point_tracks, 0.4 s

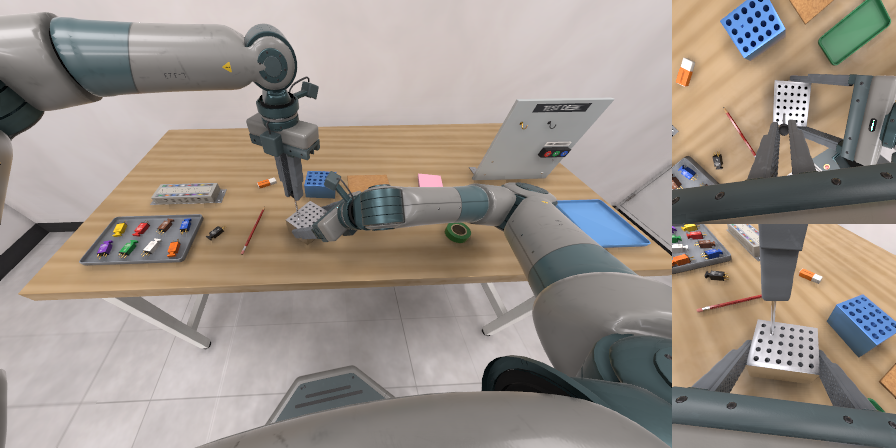R -67 -6 609, -57 8 81, 63 -59 51, 95. L -99 -75 526, -1 65 76, 89 35 -29, 15. Camera 492, 0 -65 -76
0: (335.6, 215.8, 0.511)
1: (294.9, 233.6, 0.580)
2: (324.1, 208.9, 0.638)
10: (284.4, 144.2, 0.434)
11: (299.1, 193.3, 0.521)
12: (286.8, 188.8, 0.531)

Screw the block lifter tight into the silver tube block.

0: (335.7, 215.8, 0.511)
1: (295.7, 232.9, 0.581)
2: (323.4, 209.5, 0.636)
10: (284.6, 144.5, 0.435)
11: (293.0, 195.4, 0.517)
12: (293.2, 187.3, 0.535)
